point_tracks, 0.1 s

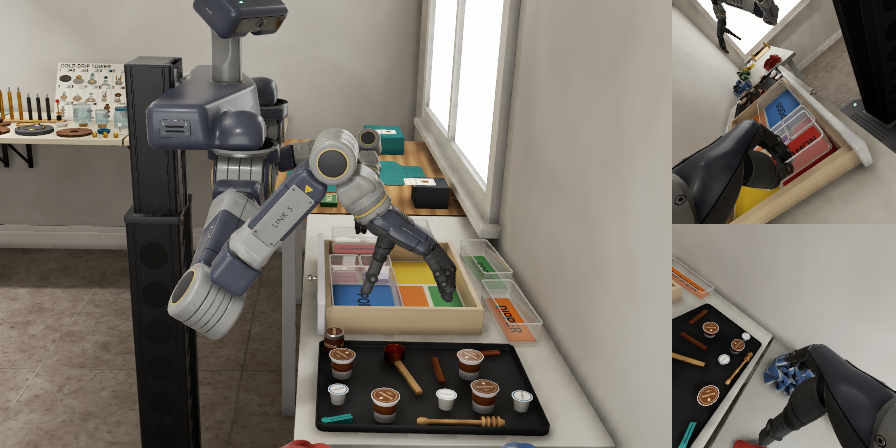R 106 97 1136, -3 94 33, 100 2 3, 96, tips 15 -12 123, 21 106 124, 4 106 125, -13 107 122, -28 104 102. L 65 11 1953, -3 98 21, 2 -21 98, 0, tips 15 -42 124, 23 -54 125, 6 -53 125, -10 -42 56, -22 -41 51. Base. Camera 1531, 2 -94 -33
0: (409.4, 211.8, 1.096)
1: (366.6, 286.4, 1.134)
2: (442.9, 287.5, 1.137)
3: (0.015, -0.012, 0.123)
4: (0.021, 0.106, 0.124)
5: (0.004, 0.106, 0.125)
6: (-0.013, 0.107, 0.122)
7: (-0.028, 0.104, 0.102)
10: (361.9, 181.7, 1.927)
11: (360.0, 226.4, 1.963)
12: (360.1, 228.0, 1.943)
13: (0.015, -0.042, 0.124)
14: (0.023, -0.054, 0.125)
15: (0.006, -0.053, 0.125)
16: (-0.010, -0.042, 0.056)
17: (-0.022, -0.041, 0.051)
base: (0.000, 0.000, 0.000)

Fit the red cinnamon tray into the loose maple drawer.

0: (409.3, 211.7, 1.096)
1: (366.5, 286.4, 1.134)
2: (442.9, 287.4, 1.137)
10: (361.9, 185.6, 1.931)
11: (360.0, 230.2, 1.966)
12: (360.1, 231.9, 1.946)
13: (0.021, -0.081, 0.100)
14: (0.019, -0.033, 0.115)
15: (0.004, -0.035, 0.113)
17: (-0.021, -0.041, 0.052)
